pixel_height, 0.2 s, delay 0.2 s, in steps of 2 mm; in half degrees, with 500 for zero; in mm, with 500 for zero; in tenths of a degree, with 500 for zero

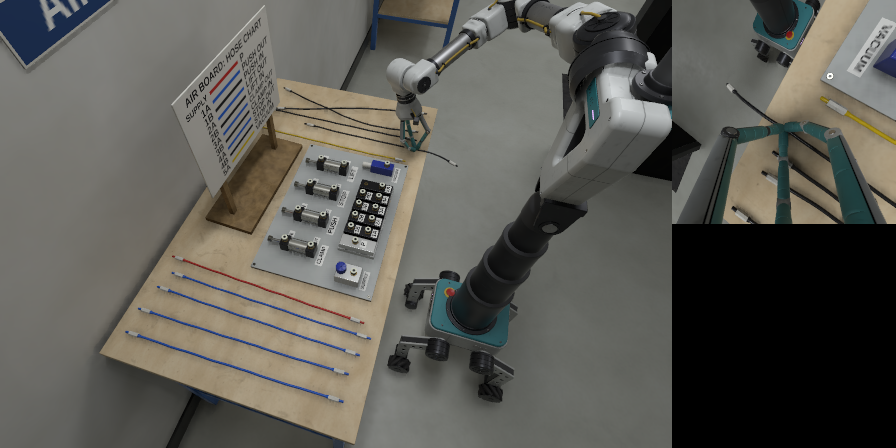R 277 977 991, 28 96 -9, -91 29 30, 0, tips 0 -5 199, 6 3 201, -6 2 201. Base. Camera 1841, 0 83 56, 100 1 0

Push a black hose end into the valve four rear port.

R424149431499500499500t500502499i494497497m507497497 B500500500
